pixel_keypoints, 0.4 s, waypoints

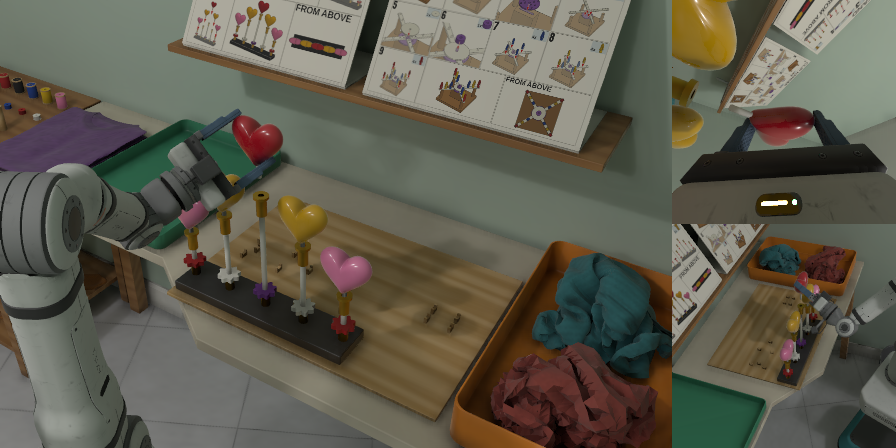R -137 -135 1121, 75 -59 30, -57 -81 -14, 82. Base. Camera 1685, 2 -82 -57

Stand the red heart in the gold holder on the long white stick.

R355447506432418505397348506 B500500500
